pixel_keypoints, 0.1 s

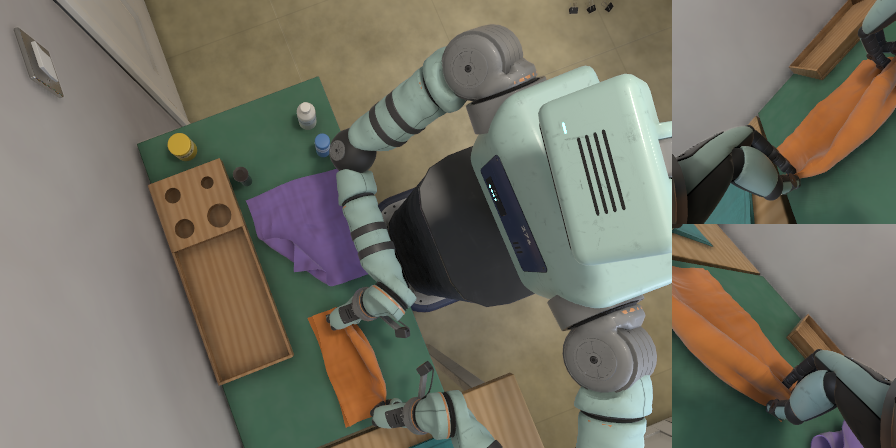R 15 201 1136, -1 12 99, -93 36 -6, 3, tips 13 28 105, 13 50 105, 6 37 62. L 99 375 1086, 0 10 99, 93 -37 4, 0, tips 12 -29 104, 14 -41 105, 6 -38 53. Base. Camera 1165, 0 -11 -99

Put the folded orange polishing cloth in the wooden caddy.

R506643500508636500501640501t500505500i501495500m500500500 L552791500t502488496i502511495m500500500 B500500500
